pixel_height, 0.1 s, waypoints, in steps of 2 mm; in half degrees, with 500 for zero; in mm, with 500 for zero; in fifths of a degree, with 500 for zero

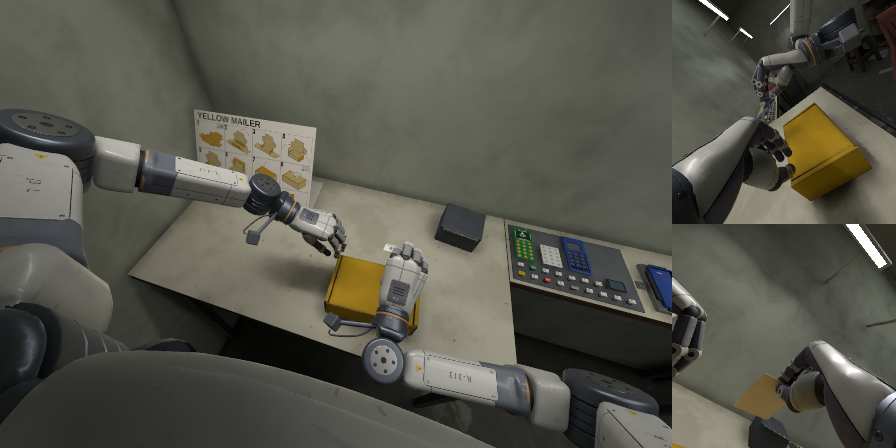R 138 490 301, 30 47 83, 16 -88 44, 0, tips 14 42 122, 17 51 125, 4 54 124, -12 51 121, -27 51 109. L -11 560 346, 34 93 -10, -90 36 25, 10, tips 15 -35 124, 21 -59 125, 4 -59 125, -12 -60 122, -28 -62 110. Head 18 52. Camera 1565, 0 79 61, 100 0 0

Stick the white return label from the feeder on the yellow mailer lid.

R392259534501502500500t503512495i503485493m500497499r500500501l500500500 L331251502500500501500t500500500i501500500m500500500l500500500
